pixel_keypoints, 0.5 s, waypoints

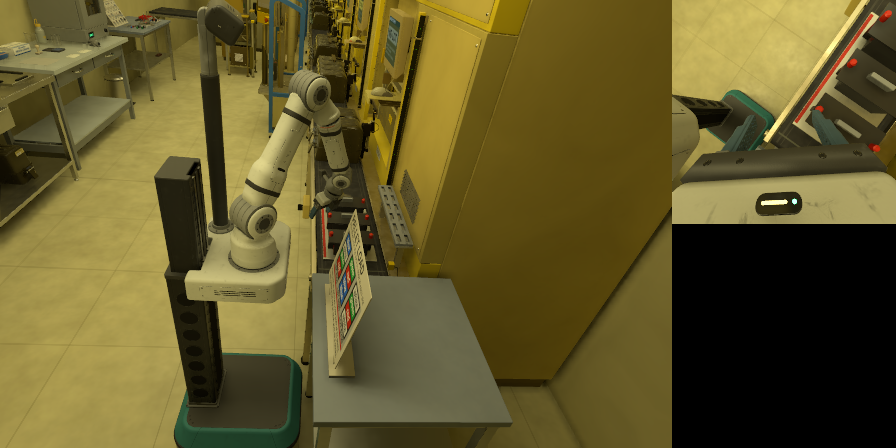R -62 -48 1562, -38 55 74, 73 -32 61, 80. Base. Camera 1048, 10 -82 -56

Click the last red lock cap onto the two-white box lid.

R494453495473485494492474495 B500500500
